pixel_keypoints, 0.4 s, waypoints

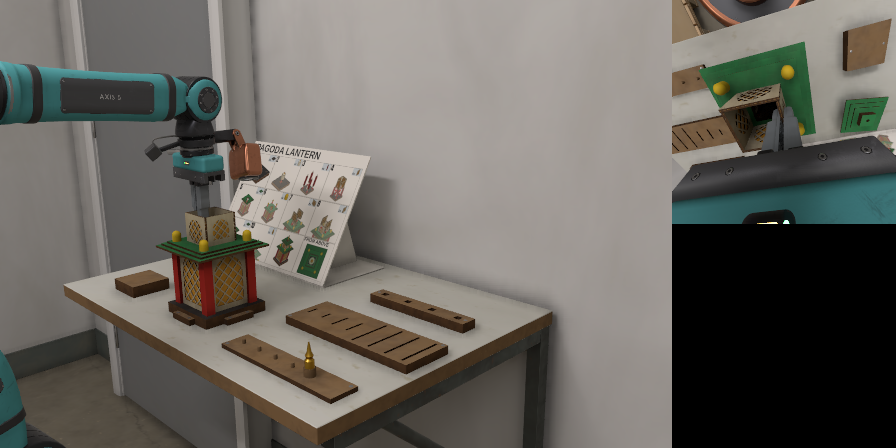R -260 -16 1364, 2 97 25, -68 -17 72, 3. Camera 502, -2 -97 -25

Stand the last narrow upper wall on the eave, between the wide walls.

R361395500371489496361484503
